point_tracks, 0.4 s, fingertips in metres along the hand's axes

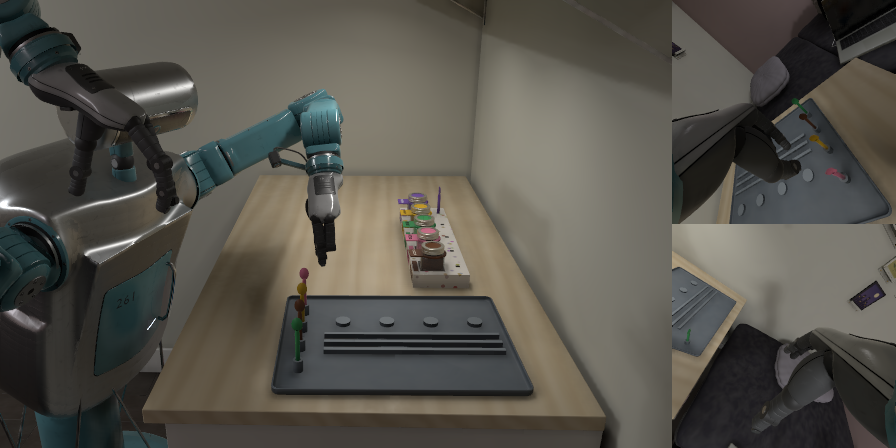R -232 -36 674, 0 93 36, 94 12 -32, 96, tips 15 -12 123, 21 106 124, 4 106 125. L -25 53 1069, 1 93 36, -14 -35 93, 11, tips 15 -27 124, 15 -62 125, 6 -43 74. Base. Camera 566, 0 -93 -36
0: (105.6, 77.0, 0.631)
1: (76.8, 184.7, 0.692)
2: (166.2, 195.7, 0.655)
3 thumb: (0.015, -0.012, 0.123)
4 index: (0.021, 0.106, 0.124)
5 middle: (0.004, 0.106, 0.125)
10: (319.2, 187.0, 1.026)
11: (319.3, 250.3, 1.083)
12: (321.5, 257.5, 1.054)
13 thumb: (0.015, -0.027, 0.124)
14 index: (0.015, -0.062, 0.125)
15 middle: (0.006, -0.043, 0.074)
base: (0.000, 0.000, 0.000)

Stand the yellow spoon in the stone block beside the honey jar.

0: (105.5, 77.1, 0.631)
1: (76.7, 184.8, 0.692)
2: (166.2, 195.7, 0.656)
10: (298.7, 200.1, 1.007)
11: (299.8, 264.5, 1.062)
12: (300.8, 271.4, 1.036)
13 thumb: (0.015, -0.031, 0.124)
14 index: (0.016, -0.064, 0.126)
